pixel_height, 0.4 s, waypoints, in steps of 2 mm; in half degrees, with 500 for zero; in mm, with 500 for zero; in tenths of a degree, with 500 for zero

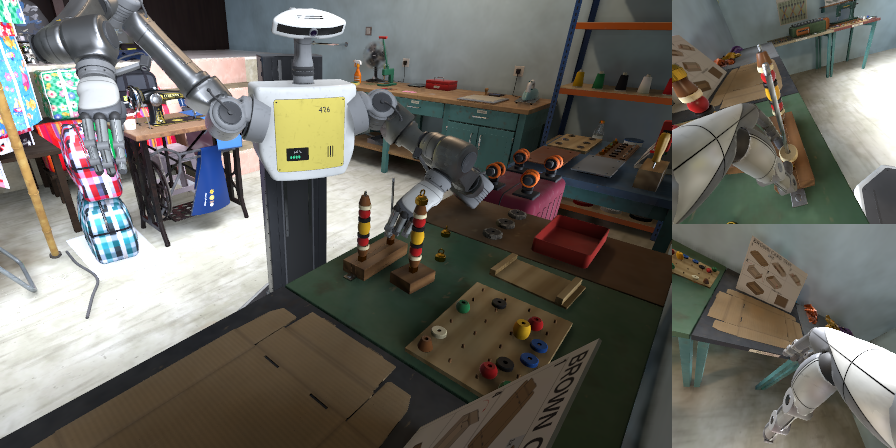R -411 227 731, 0 100 0, 34 0 -94, 104, tips 9 -10 133, 25 112 135, 7 113 135, -11 113 131. L 146 444 852, -30 93 22, 58 0 81, 10, tips 17 -32 122, 18 -71 123, 7 -47 75, -11 -45 67. Base. Camera 1305, 1 44 90, 100 -1 0

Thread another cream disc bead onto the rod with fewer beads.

R119157539500500500500t500500500 L392232430500500500498t499498499i500502499m500500501r500500500 B500500500
